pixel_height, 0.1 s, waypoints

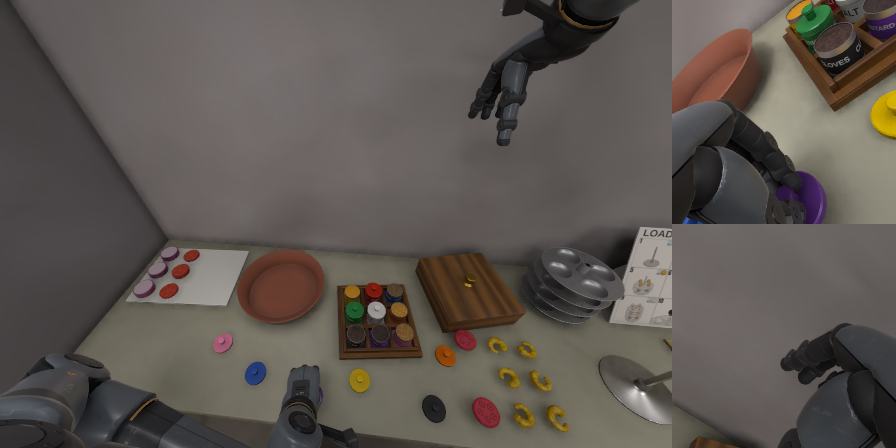R 259 146 412, 0 100 0, 14 0 99, 96, tips 17 -13 122, 29 106 123, 6 107 125, -18 107 121. L -55 672 149, 0 100 0, 9 0 -100, 6, tips 17 -34 123, 24 -57 124, 6 -57 124, -13 -40 60. Base. Camera 724, 0 67 74, 100 0 0

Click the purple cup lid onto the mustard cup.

R490122577 L324379092500500500494t503476490i499513495m500513494r500499498
